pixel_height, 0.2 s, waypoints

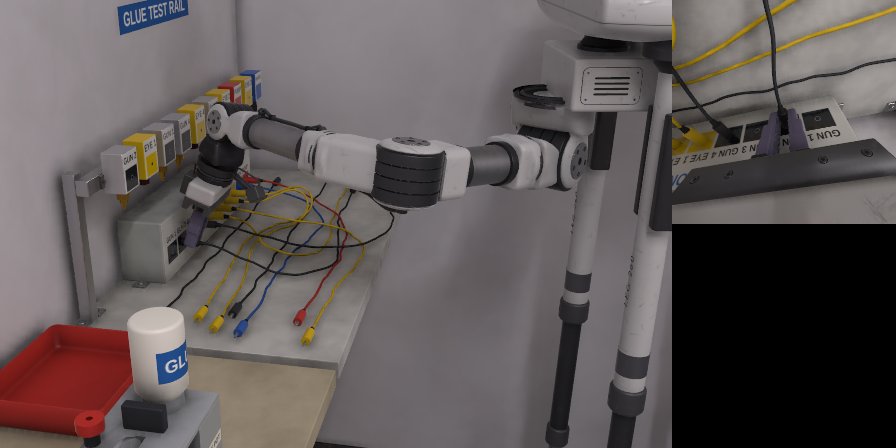R -251 519 1295, -35 93 7, -20 0 -98, 12. Base. Camera 573, 0 36 93, 100 1 0

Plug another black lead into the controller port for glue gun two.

R193237054500501499511 B500500500
